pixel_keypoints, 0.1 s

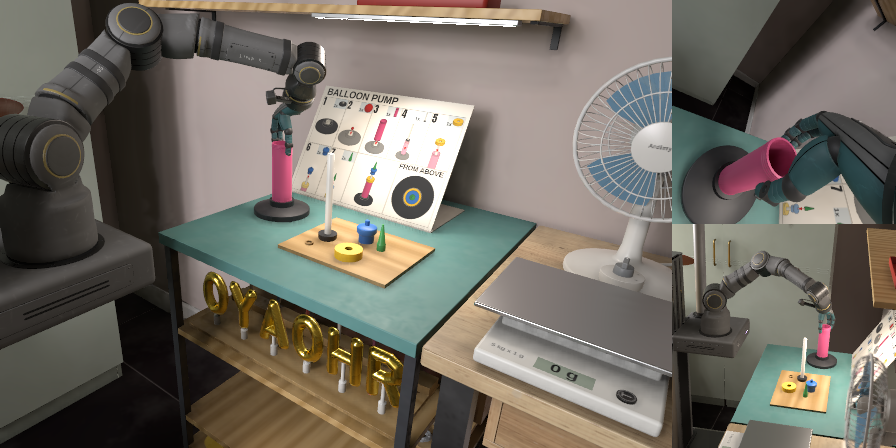R -120 -173 1099, -5 92 38, -45 -36 82, 53, tips 13 6 104, 17 72 105, 3 72 105. Base. Camera 1300, 5 -92 -38

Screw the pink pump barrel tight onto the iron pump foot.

R447302500452390503442379498t500503500i500497500m501498500 B500500500
